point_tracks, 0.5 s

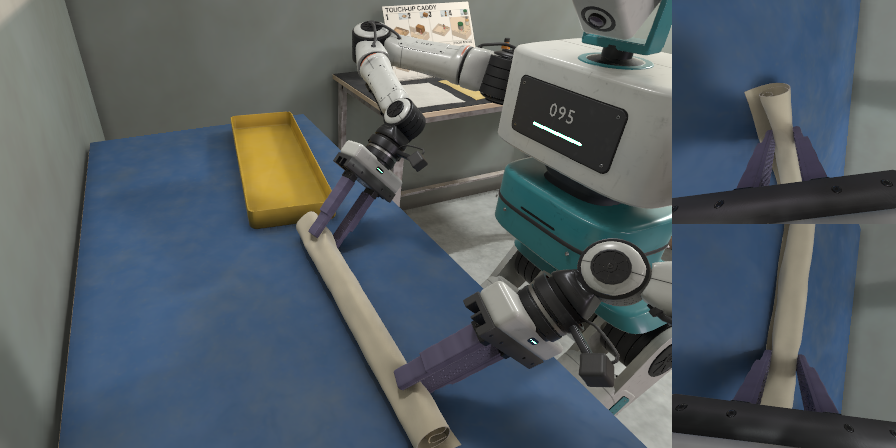R -18 22 830, -56 83 -3, -66 -46 -60, 40. L 98 195 567, -74 56 38, -66 -46 -60, 30. Base. Camera 507, 0 -84 -54
0: (361.7, 180.6, 0.833)
1: (335.7, 242.1, 0.848)
2: (313.7, 227.4, 0.812)
10: (497.5, 334.7, 0.521)
11: (402.4, 374.6, 0.552)
12: (424.4, 384.6, 0.582)
base: (0.000, 0.000, 0.000)

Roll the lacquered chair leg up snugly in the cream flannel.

0: (361.6, 180.5, 0.833)
1: (338.3, 243.8, 0.852)
2: (310.8, 225.5, 0.807)
10: (498.0, 336.5, 0.521)
11: (399.0, 374.3, 0.547)
12: (427.5, 387.3, 0.586)
